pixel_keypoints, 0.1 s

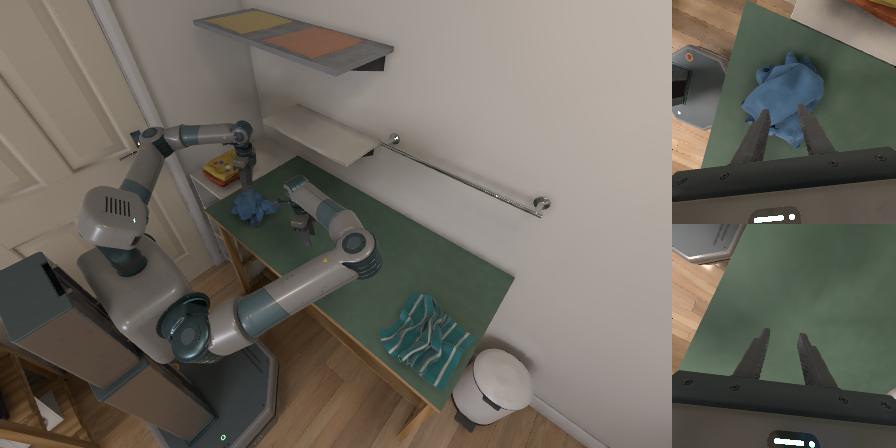R -98 53 1143, 9 64 76, 25 -76 61, 45. L -394 -170 1331, -12 72 69, 18 -67 72, 45. Base. Camera 995, 2 -68 -73

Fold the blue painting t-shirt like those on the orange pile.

R456484512461524512464505512 L412408504415436503412448502 B500500500
